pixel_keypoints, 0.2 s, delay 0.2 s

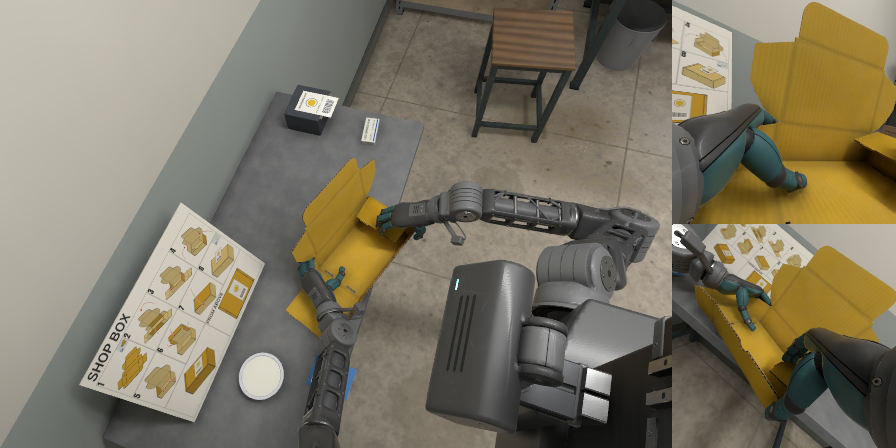R 165 24 1216, -10 41 91, -98 -18 -3, 76, tips 15 2 125, 21 91 125, 4 96 125, -12 96 121. L -22 105 1236, 27 -47 84, 82 58 6, 68, tips 23 -8 125, 20 -91 126, 4 -91 125, -13 -87 122. Base. Camera 1973, -8 -44 -89

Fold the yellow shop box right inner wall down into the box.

R573483503574518502547509502t500503500i500493500m500490500r500490500 L479600503506575503477544502t492506499i501500500m500501500r500500500 B500500500
